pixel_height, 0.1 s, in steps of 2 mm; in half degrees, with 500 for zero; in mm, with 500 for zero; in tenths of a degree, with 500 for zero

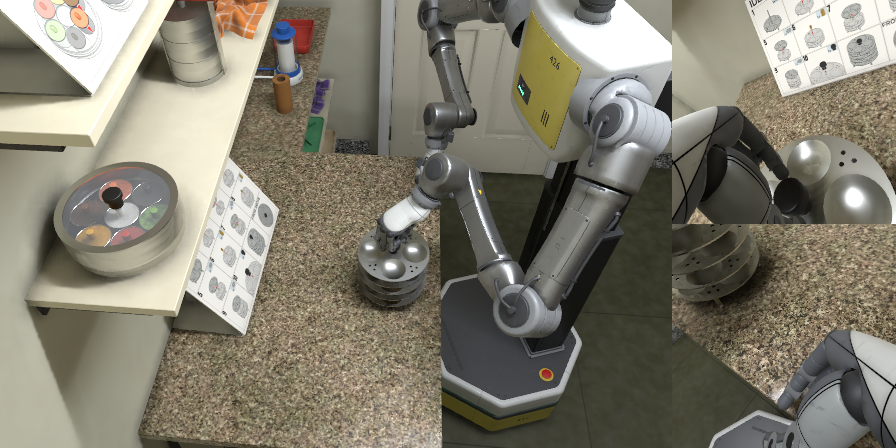R 260 1231 1111, 53 72 -44, -85 47 -25, 13, tips 15 30 134, 16 72 136, 7 47 80, -11 44 71. L 96 1106 858, 0 100 0, 91 0 42, 23, tips 14 -23 134, 17 -78 135, 7 -47 80, -10 -43 72. Base. Camera 2141, -3 77 64, 100 4 0

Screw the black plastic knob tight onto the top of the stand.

R443197455500500500499t500500500i500500500m500500500r500500500 L393241518500500500498t500498500i499502500m500500500r500500500 B500500500
